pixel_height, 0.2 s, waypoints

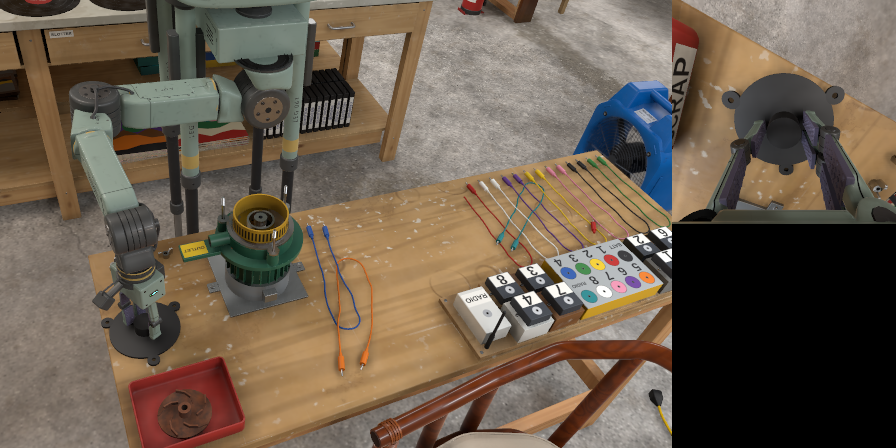R -243 971 706, 0 100 0, -78 0 63, 47. Base. Camera 998, 9 69 72, 99 -13 0

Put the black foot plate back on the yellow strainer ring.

R143321026500500500483 B500500500
